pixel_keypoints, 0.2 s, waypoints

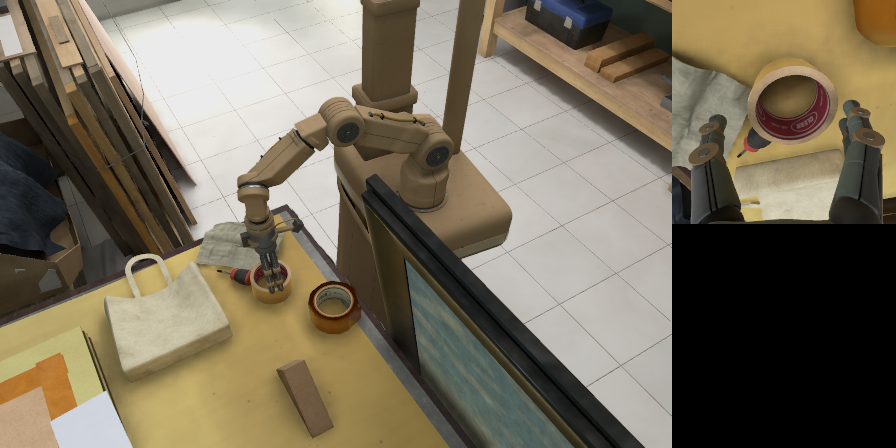R -150 96 1287, 5 73 69, 35 63 -69, 106, tips 0 -63 122, 10 61 124, -10 61 124. Camera 1066, -2 -68 -73

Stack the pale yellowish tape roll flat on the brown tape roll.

R426512487425536490441599494t500500500i500501499m500500500
